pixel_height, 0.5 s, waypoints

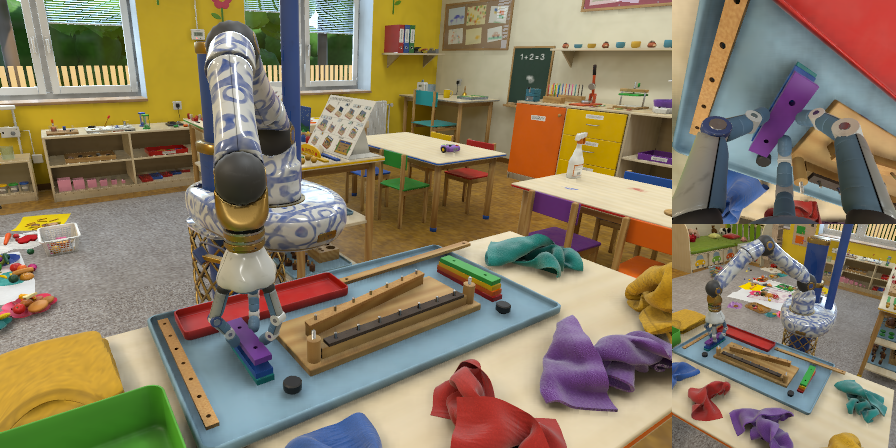R -131 413 634, 1 100 1, 84 -1 54, 33, tips 0 -27 147, 19 13 146, -20 13 146. Base. Camera 466, 0 34 94, 100 -1 0

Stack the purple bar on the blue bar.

R250335045500500500485t500507498i499494499m500496499 B500500500
